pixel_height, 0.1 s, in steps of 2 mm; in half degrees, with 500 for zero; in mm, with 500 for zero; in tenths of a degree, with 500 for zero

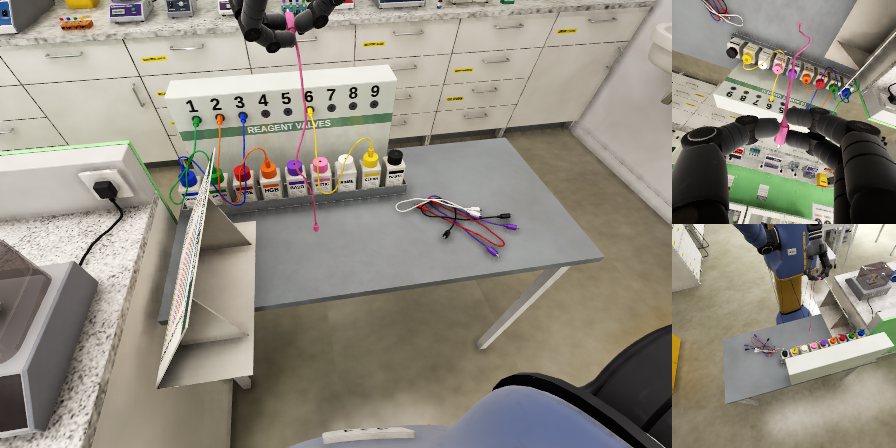R -64 176 508, -7 85 51, -92 14 -36, 5, tips 0 -16 159, 15 10 161, -15 12 161. Base. Camera 1507, 0 77 64, 100 0 0

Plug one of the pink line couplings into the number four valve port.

R291031665500500500495t500509495i500492496m500491495 B500500500
